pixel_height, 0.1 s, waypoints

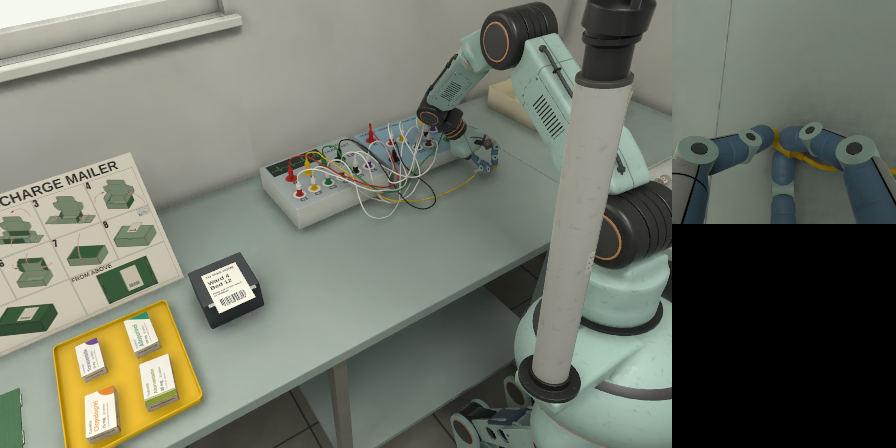R 378 756 1095, 65 76 4, -76 65 -5, 10, tips 0 -17 147, 10 -1 143, -11 5 145. Base. Camera 785, -4 65 76, 100 6 0

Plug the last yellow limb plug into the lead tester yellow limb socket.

R486168018500500500490t500500500i487501494m513495493 B500500500
